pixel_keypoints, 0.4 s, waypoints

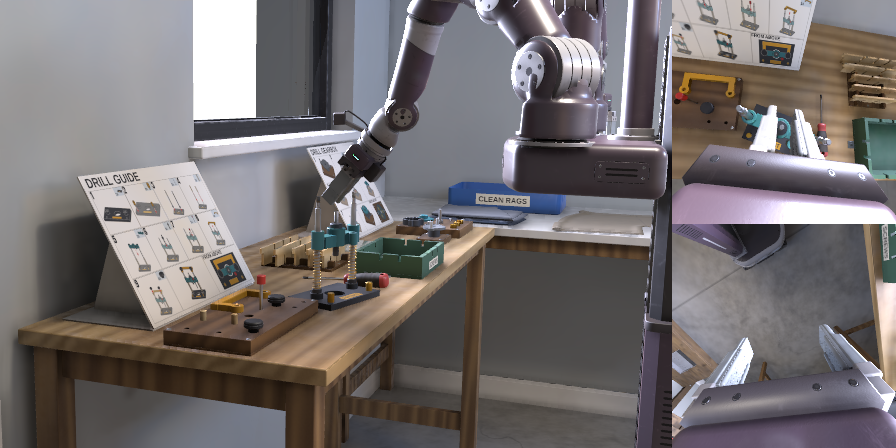R 562 -172 1906, -2 99 15, -81 -10 57, 94. L -5 -58 1704, -59 71 38, 42 -13 90, 22. Base. Camera 407, 2 -99 -15

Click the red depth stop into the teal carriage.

R749306500771387500721384500 L519365466481428463474431461 B500500500
